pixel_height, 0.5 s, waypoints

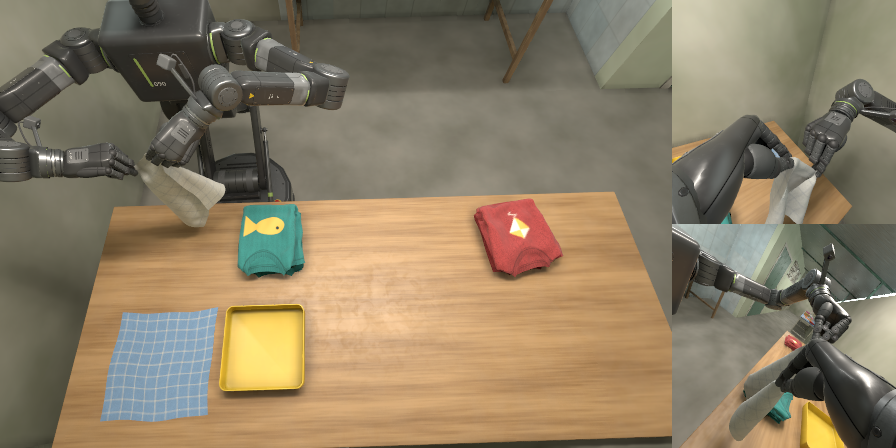R -498 731 490, 39 90 18, 89 -42 20, 0, tips 6 46 124, 17 47 124, 6 46 62, -10 43 56, -22 42 51. L -413 657 474, -72 69 4, 22 17 96, 0, tips 15 -41 125, 17 -51 125, 7 -45 63, -10 -43 56, -22 -42 51. Base. Camera 1074, -1 91 42, 100 1 0

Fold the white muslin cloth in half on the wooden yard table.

R133168341501500500501t511521493i503484492m500499500r500500500l500500500 L151154417500500500500t503475489i505523489m500500500r500500500l501501500 B500500500
